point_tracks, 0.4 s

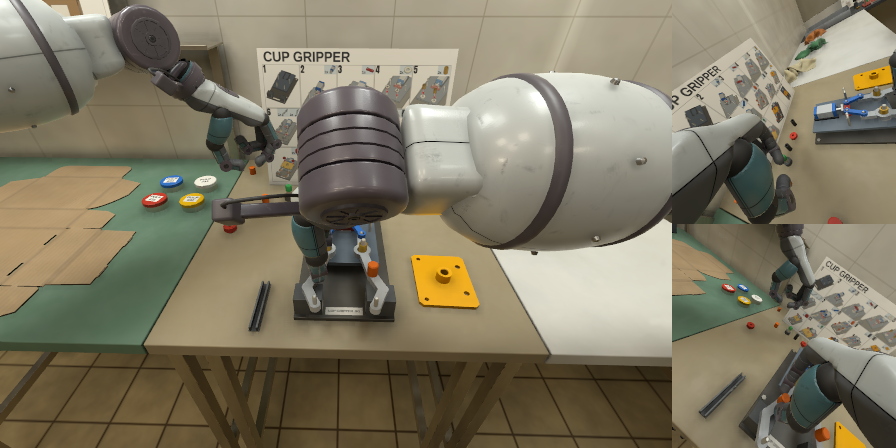R -30 57 462, -1 78 62, -15 -62 77, 5, tips 21 40 153, 24 75 155, 9 56 78. L -171 -112 618, 0 80 60, -83 33 -44, 8, tips 24 -38 134, 26 -78 135, 8 -54 93. Base. Camera 394, 0 -80 -60
0: (311.8, 193.6, 0.388)
1: (315.6, 267.9, 0.452)
2: (313.8, 255.8, 0.472)
3: (0.021, 0.040, 0.153)
4: (0.024, 0.075, 0.155)
5: (0.009, 0.056, 0.078)
10: (237.6, 104.2, 0.546)
11: (242.2, 168.2, 0.612)
12: (255.6, 164.7, 0.624)
13: (0.024, -0.038, 0.134)
14: (0.026, -0.078, 0.135)
15: (0.008, -0.054, 0.093)
base: (0.000, 0.000, 0.000)

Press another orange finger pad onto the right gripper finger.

0: (311.9, 193.6, 0.388)
1: (315.8, 269.2, 0.450)
2: (313.8, 254.5, 0.474)
3: (0.021, 0.037, 0.153)
4: (0.023, 0.079, 0.155)
5: (0.009, 0.056, 0.084)
15: (0.008, -0.055, 0.093)
